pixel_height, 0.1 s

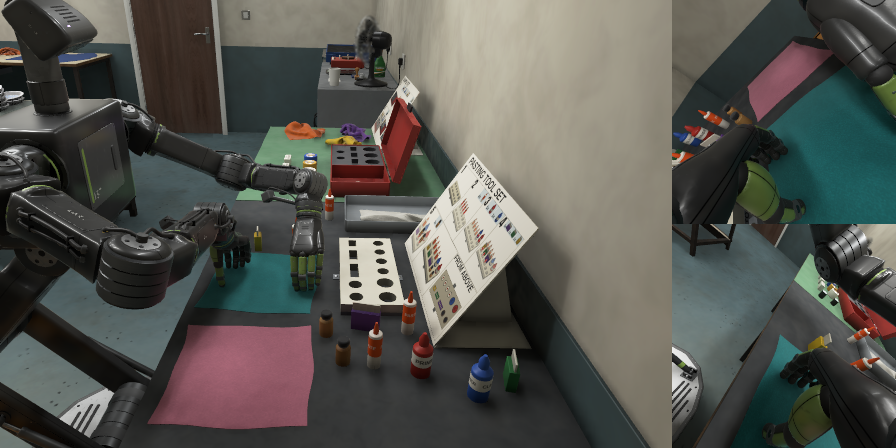R -248 605 962, 0 100 2, 7 -2 100, 62, tips 15 8 124, 21 85 126, 4 85 125, -13 87 121, -28 88 109. L -69 605 946, 3 100 -3, 6 3 100, 62, tips 15 -8 125, 21 -85 126, 4 -86 125, -12 -86 122, -28 -88 110. Base. Camera 620, 1 44 90, 100 -2 0

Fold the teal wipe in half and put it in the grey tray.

R226272012t500500500i500500500m500499500r500500500 L300277012500500500501t500500500i500500500m500501500r500500500 B500500500
